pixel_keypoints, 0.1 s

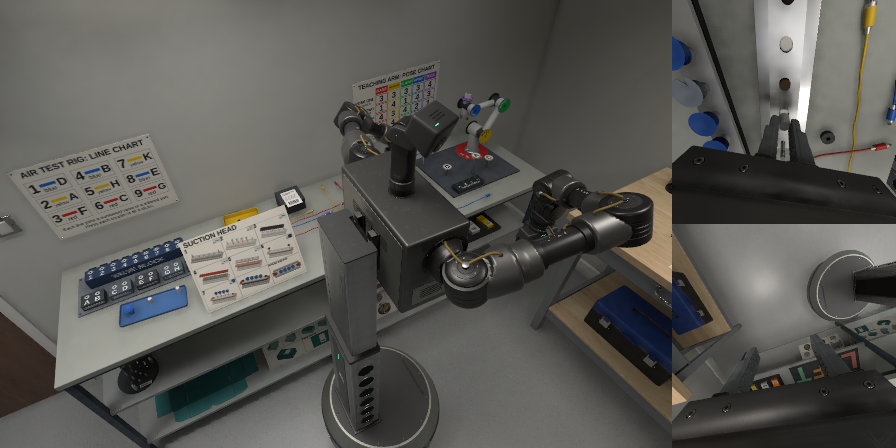R 641 96 1271, 7 72 69, -95 26 -18, 71. L 271 -158 1829, 7 72 69, 8 69 -72, 15. Base. Camera 1248, -7 -72 -69

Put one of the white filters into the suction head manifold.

R701503500 L556420501556452504554448498 B500500500
